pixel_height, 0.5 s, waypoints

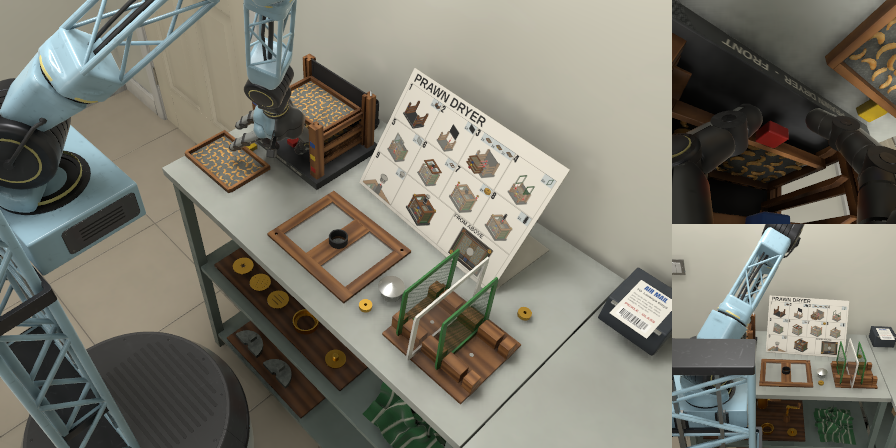R -122 1011 1176, 5 93 37, -98 -2 20, 38, tips 0 -32 176, 30 124 157, 0 30 178, -30 124 157. Camera 1066, 0 74 67, 100 0 0

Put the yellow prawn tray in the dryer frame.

R273150056493505503498t500501500i500500500m500499500r500500500
